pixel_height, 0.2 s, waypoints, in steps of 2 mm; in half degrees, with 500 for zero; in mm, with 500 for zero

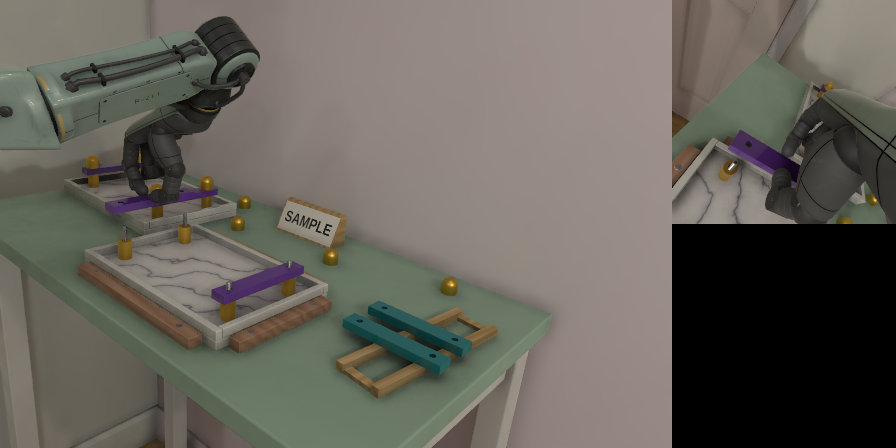R -254 275 812, -6 100 -2, -74 -3 67, 8, tips 22 36 129, 24 73 131, 8 54 76, -14 51 67. Camera 1228, 3 33 94, 100 -9 0

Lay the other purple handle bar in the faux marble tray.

R153208470500500500492t500505498i500495497m500499501r500500500
